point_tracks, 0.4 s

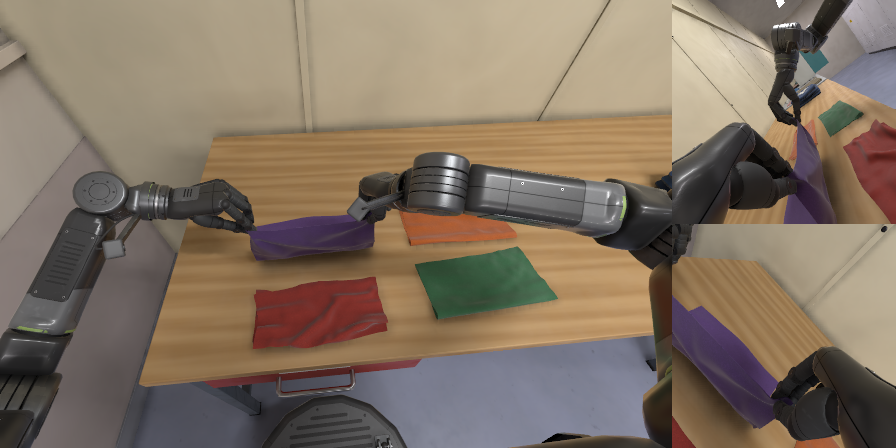R 69 -12 575, -4 58 82, -38 -76 52, 0, tips 15 45 122, 22 55 126, 4 53 124, -13 49 122, -27 51 109. L -172 7 553, 54 45 71, -82 47 33, 0, tips 15 -43 125, 20 -54 127, 5 -45 123, -12 -47 122, -28 -49 109. Base. Head -6 49. Camera 1389, 0 -64 -77
0: (379.0, 174.5, 0.477)
1: (371.5, 221.0, 0.570)
2: (367.1, 213.5, 0.580)
3: (0.015, 0.045, 0.122)
4: (0.022, 0.055, 0.126)
5: (0.004, 0.053, 0.124)
6: (-0.013, 0.049, 0.122)
7: (-0.027, 0.051, 0.109)
10: (190.2, 194.3, 0.468)
11: (242.6, 228.9, 0.556)
12: (250.0, 224.1, 0.550)
13: (0.015, -0.043, 0.125)
14: (0.020, -0.054, 0.127)
15: (0.005, -0.045, 0.123)
16: (-0.012, -0.047, 0.122)
17: (-0.028, -0.049, 0.109)
base: (0.000, 0.000, 0.000)
head: (-0.100, 0.849)

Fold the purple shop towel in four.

0: (381.2, 195.8, 0.470)
1: (373.8, 239.8, 0.562)
2: (369.4, 231.9, 0.573)
3: (0.018, 0.060, 0.115)
4: (0.020, 0.042, 0.121)
5: (0.004, 0.050, 0.122)
10: (190.4, 216.4, 0.462)
11: (242.8, 248.5, 0.550)
12: (250.4, 243.8, 0.543)
13: (0.018, -0.068, 0.114)
14: (0.020, -0.035, 0.120)
15: (0.004, -0.042, 0.122)
